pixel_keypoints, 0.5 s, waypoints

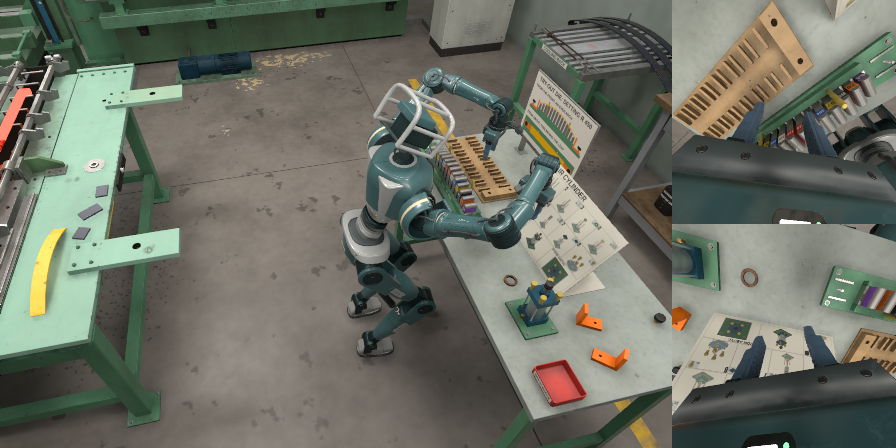R 663 -46 1580, 0 69 73, -61 -58 54, 54. L 629 -297 1865, 1 68 73, -64 57 -52, 54. Base. Camera 2229, -1 -68 -73

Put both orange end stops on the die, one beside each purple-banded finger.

R712427515704477511697455517 L682366464672412463673395469 B500500500
